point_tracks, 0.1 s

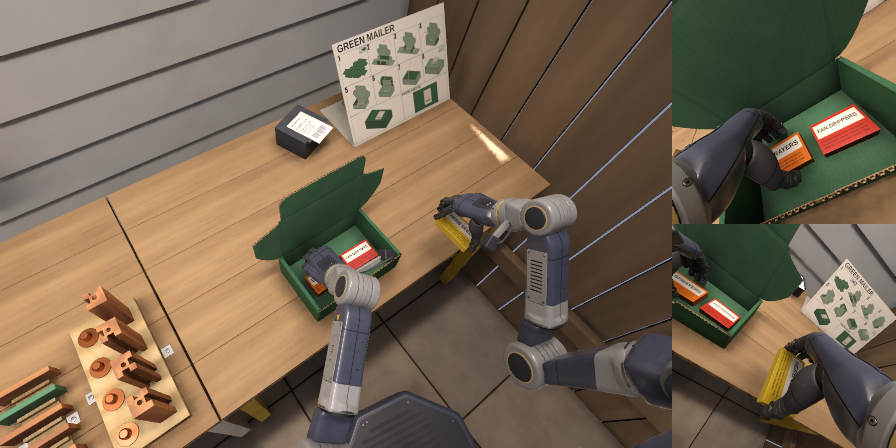R 278 16 881, -7 51 86, -60 -71 37, 92, tips 15 -6 124, 21 101 126, 4 100 125, -12 100 122, -28 98 105. L -14 116 926, 2 41 91, 60 73 -34, 62, tips 15 -8 124, 21 -85 125, 4 -86 125, -12 -86 122, -27 -88 109. Base. Camera 896, 7 -51 -86
0: (474.7, 201.0, 0.778)
1: (472.5, 247.4, 0.861)
2: (437.8, 213.0, 0.902)
3: (0.015, -0.006, 0.124)
4: (0.021, 0.101, 0.126)
5: (0.004, 0.100, 0.125)
6: (-0.012, 0.100, 0.122)
7: (-0.028, 0.098, 0.105)
10: (327.4, 254.2, 0.817)
11: (339.2, 283.6, 0.913)
12: (319.2, 257.9, 0.940)
13: (0.015, -0.008, 0.124)
14: (0.021, -0.085, 0.125)
15: (0.004, -0.086, 0.125)
16: (-0.012, -0.086, 0.122)
17: (-0.027, -0.088, 0.109)
base: (0.000, 0.000, 0.000)

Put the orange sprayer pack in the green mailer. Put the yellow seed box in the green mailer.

0: (474.8, 201.0, 0.778)
1: (470.1, 244.9, 0.863)
2: (440.1, 215.2, 0.899)
3: (0.015, 0.007, 0.126)
4: (0.021, 0.094, 0.127)
5: (0.004, 0.098, 0.125)
6: (-0.012, 0.098, 0.123)
10: (329.8, 247.7, 0.783)
11: (341.8, 279.0, 0.879)
12: (321.0, 252.5, 0.907)
16: (-0.012, -0.085, 0.121)
